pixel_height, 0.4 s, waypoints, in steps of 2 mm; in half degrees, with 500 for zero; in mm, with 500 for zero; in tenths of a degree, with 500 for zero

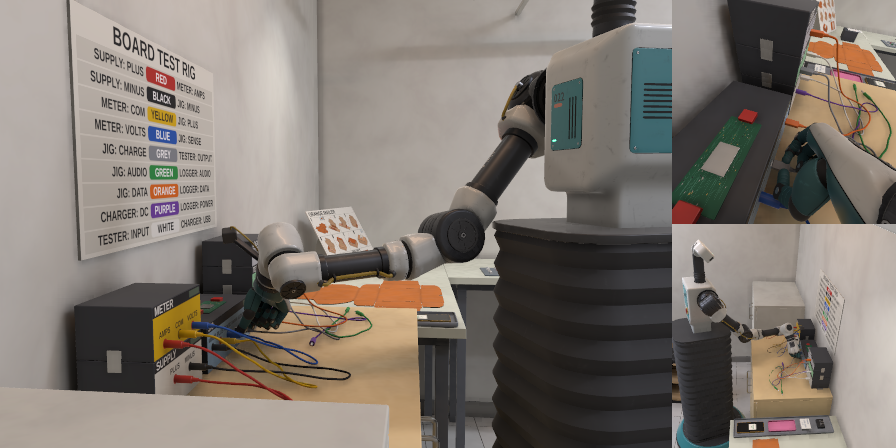R -181 298 1068, -47 88 -3, 18 13 97, 0, tips 17 36 106, 18 58 109, 7 45 63, -10 43 56, -22 42 51. Base. Camera 1198, 0 8 100, 100 1 0

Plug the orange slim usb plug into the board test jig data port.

R241333450500500504501t503518490i505479483m500500500r500500500l501499501 B500500500
